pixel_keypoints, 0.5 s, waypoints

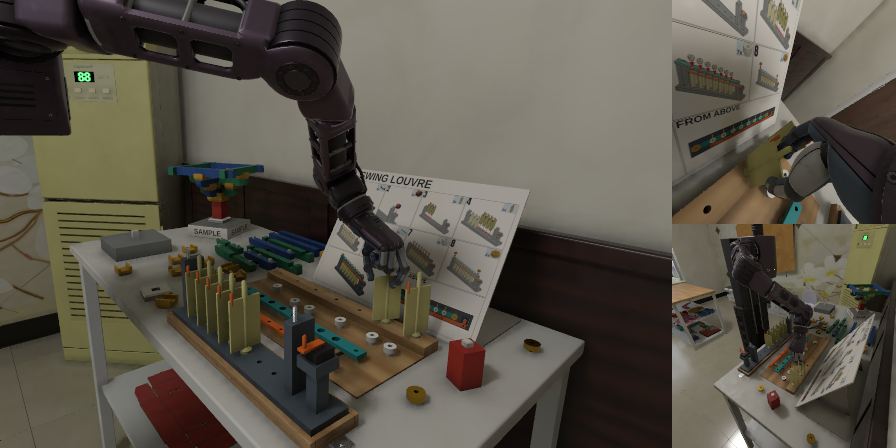R 83 95 714, -3 97 23, 86 14 -50, 31, tips 12 18 104, 20 61 105, 6 62 105, -8 34 55, -18 33 50. Base. Camera 1143, 2 -97 -23

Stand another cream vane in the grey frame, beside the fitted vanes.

R549480497536575493557582500t500505500i500494500m500493500r500500500l500500500 B500500500
